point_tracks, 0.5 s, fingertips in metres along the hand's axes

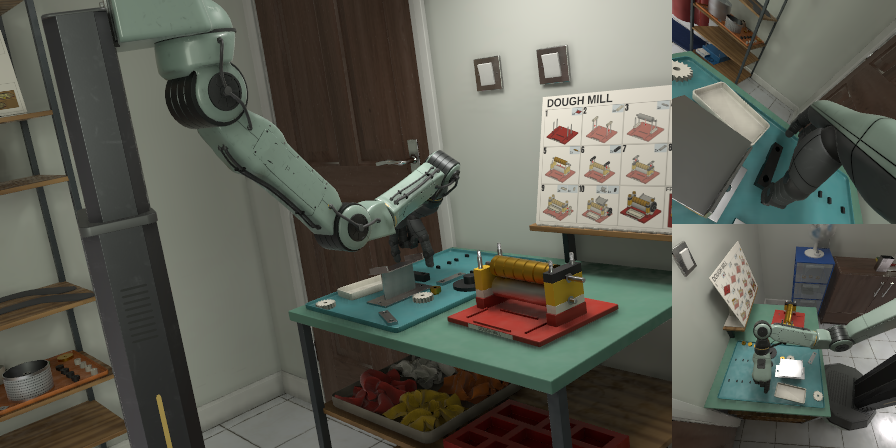R 196 88 1858, 16 97 20, -63 -6 78, 65, tips 19 -1 149, 19 114 150, 8 52 90, -13 49 79. Base. Camera 1300, -16 -97 -20
0: (405.1, 211.9, 1.834)
1: (423.5, 259.1, 1.825)
2: (399.9, 255.9, 1.891)
3 thumb: (0.019, -0.001, 0.149)
4 index: (0.019, 0.114, 0.150)
5 middle: (0.008, 0.052, 0.090)
6 ring: (-0.013, 0.049, 0.079)
base: (0.000, 0.000, 0.000)

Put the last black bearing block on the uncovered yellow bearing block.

0: (407.6, 225.6, 1.839)
1: (426.0, 272.7, 1.830)
2: (402.4, 269.1, 1.896)
3 thumb: (0.019, -0.002, 0.149)
